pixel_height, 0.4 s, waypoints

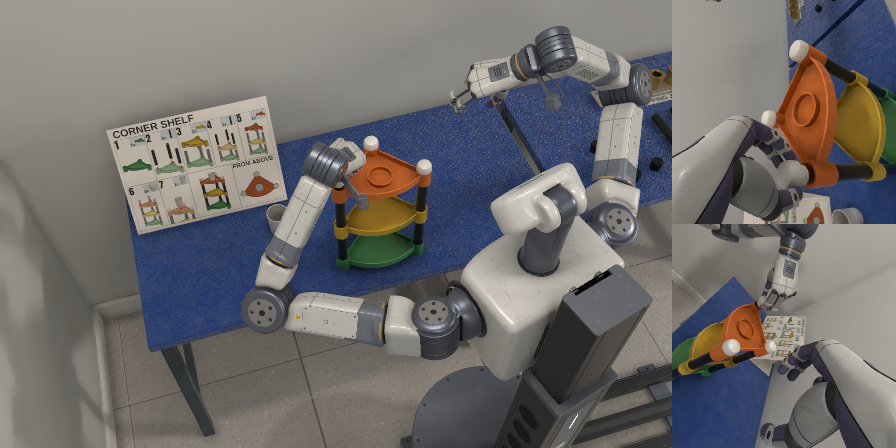R 262 1155 1143, -18 93 31, -97 -13 -19, 60, tips 15 9 124, 24 84 125, 7 84 125, -10 40 66, -21 39 59. L -34 1264 1040, -30 91 29, -69 0 -72, 27, tips 15 -24 124, 24 -66 126, 6 -66 125, -10 -42 56, -22 -42 51. Base. Camera 1632, -3 81 58, 100 3 0

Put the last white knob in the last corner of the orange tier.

R473104477501501500501t500500500i500500500m500500500r500500500l500500500 L339175368491500492486t501482496i498509498m499508497r500500500l500500500 B500499500
